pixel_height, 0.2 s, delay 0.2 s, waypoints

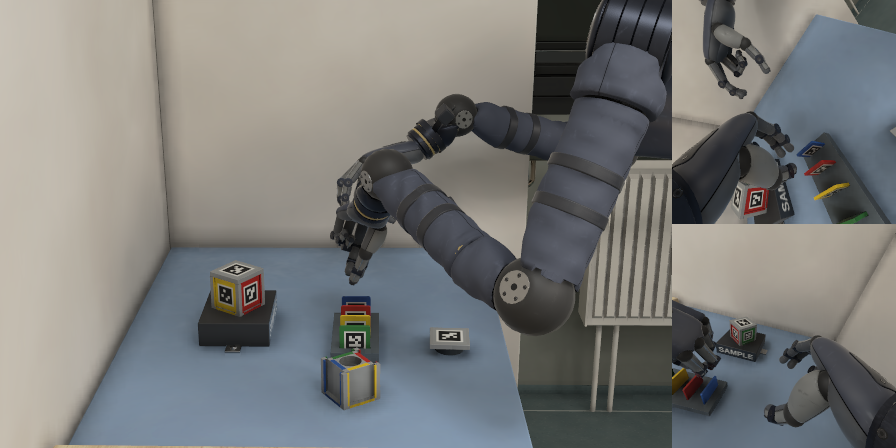R 49 568 1651, -25 87 -42, -97 -21 16, 63, tips 15 8 124, 23 86 125, 6 86 125, -10 40 66, -21 39 60. L 22 614 1491, -31 95 1, -3 0 -100, 14, tips 15 -32 125, 24 -61 126, 7 -61 126, -10 -40 66, -21 -39 60. Camera 718, 0 34 94, 100 1 0

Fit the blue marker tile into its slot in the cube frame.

R368209151500500500501t500500500i500500500m500500500r500500500l500500500 L355277084500500499500t500500500i500500500m500500500r500500500l500500499
